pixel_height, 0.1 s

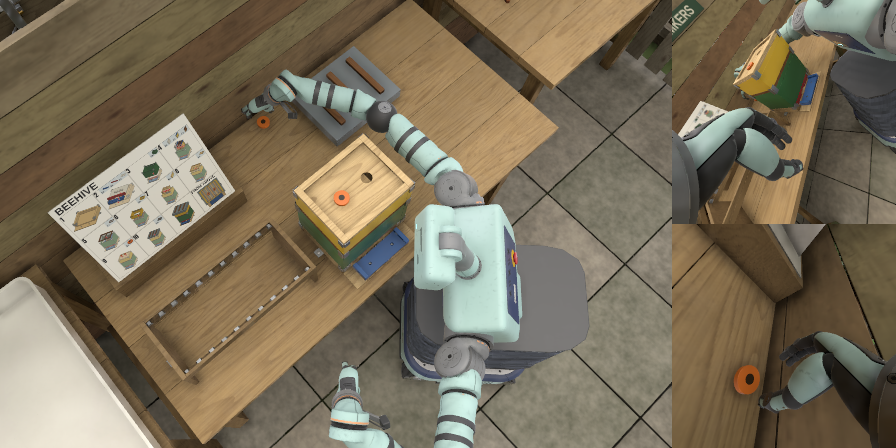R -255 1668 969, -5 97 25, -98 0 -21, 54, tips 13 6 105, 18 72 106, 4 73 105. L 21 1452 120, 0 100 0, 7 0 -100, 26, tips 12 -20 104, 17 -58 106, 3 -59 106. Base. Camera 1740, -1 94 34, 100 1 0

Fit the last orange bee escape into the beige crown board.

R259113068500500500501t500500500i500499500m500500500 L349382288t500500500i500500500m500500500 B500500500
